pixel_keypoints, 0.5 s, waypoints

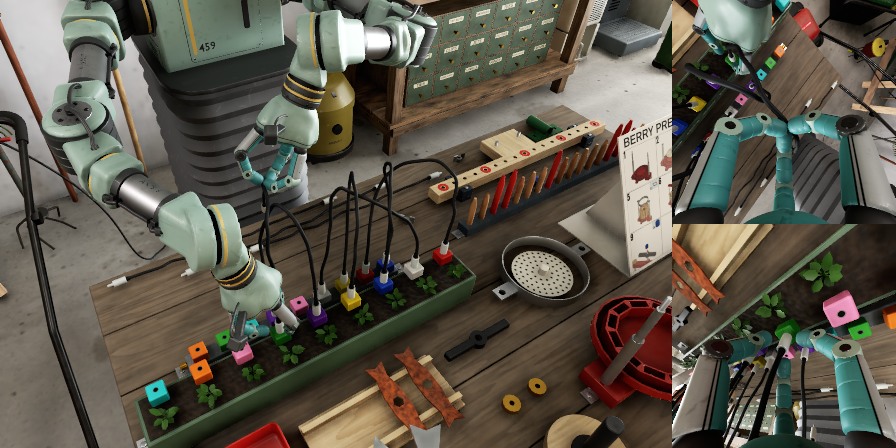R -97 159 801, 27 60 75, -80 -30 52, 33, tips 0 -24 147, 21 12 147, -21 12 146. L -113 -62 783, -40 80 45, -88 -20 -43, 1, tips 0 14 133, 5 -2 133, -6 -3 133. Base. Camera 802, 0 -72 -70

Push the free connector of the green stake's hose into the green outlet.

R347561399397635412372610418t500498500i502501500m498502500 L454341499424440500433442498t500493495i489505492m511506492 B500500500
